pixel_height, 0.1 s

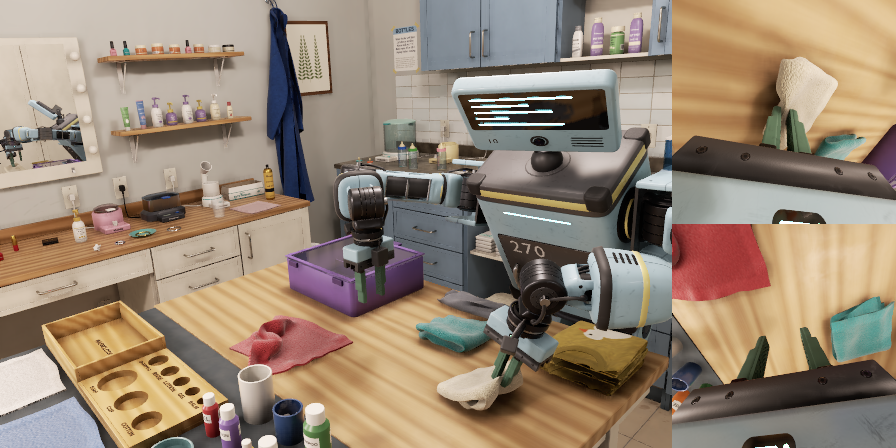R 46 476 1094, 1 100 1, 77 -1 64, 45. L 266 552 852, -22 94 25, -61 -34 72, 10. Base. Camera 619, -2 27 96, 100 7 0

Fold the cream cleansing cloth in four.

R371292143 L511387052505500504495 B500500500
